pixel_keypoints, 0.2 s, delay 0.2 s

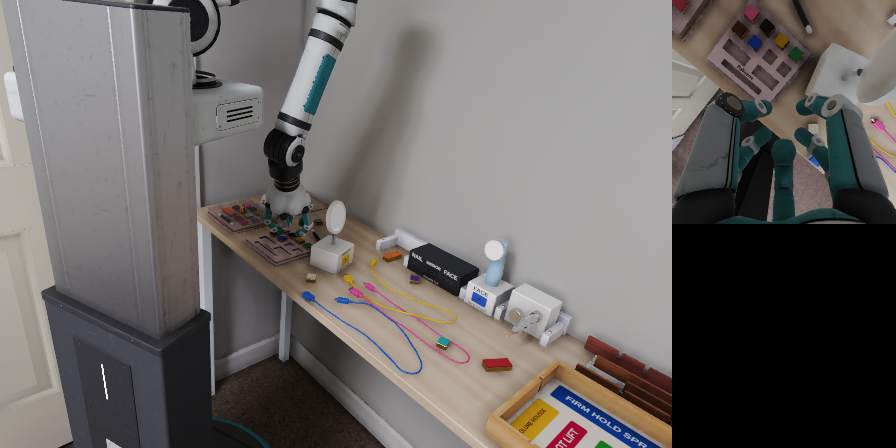R -114 12 1154, -2 70 72, 44 65 -62, 37, tips 0 -36 147, 35 -11 147, 13 18 146, 12 -17 93, -23 -8 146. Base. Camera 625, 9 -91 -42

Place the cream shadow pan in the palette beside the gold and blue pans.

R465477483460515487471541484t500500500i500500500m500500500r500500501l500500500 B500500500
